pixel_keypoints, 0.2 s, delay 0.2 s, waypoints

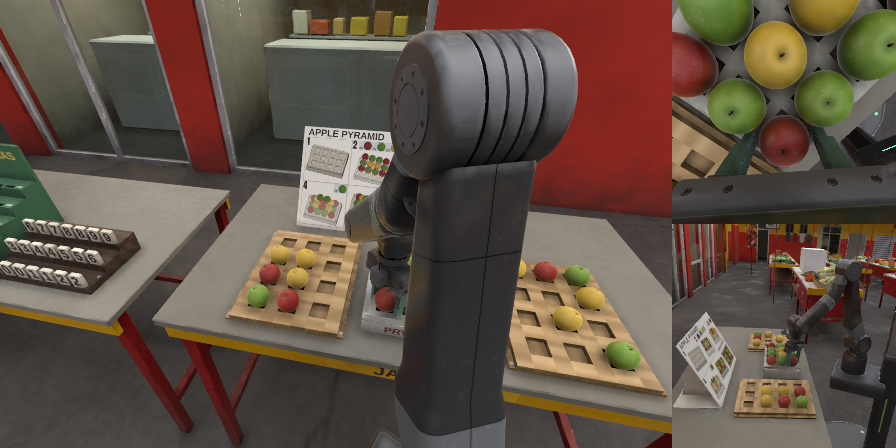R 117 174 730, 0 81 59, 55 49 -68, 67. Base. Camera 626, 0 -81 -59

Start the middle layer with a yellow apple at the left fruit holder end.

R557532464538576468564612466 B500500500
